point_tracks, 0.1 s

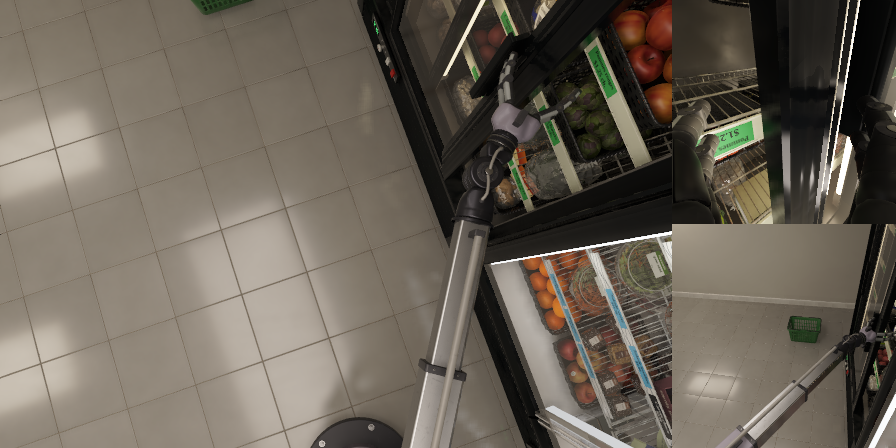R 431 -305 1051, 53 -84 11, -85 -53 7, 126, tips 19 -74 147, 18 74 147, -18 74 147, -18 -74 146. Camera 2219, 0 -13 -99
0: (511.6, 124.9, 1.037)
1: (570.0, 95.9, 1.046)
2: (509.2, 60.9, 1.056)
3: (0.019, -0.074, 0.147)
4: (0.018, 0.074, 0.147)
5: (-0.018, 0.074, 0.147)
6: (-0.018, -0.074, 0.146)

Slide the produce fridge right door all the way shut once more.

0: (511.5, 135.7, 1.034)
1: (573.7, 113.6, 1.041)
2: (517.0, 71.8, 1.053)
5: (-0.018, 0.075, 0.146)
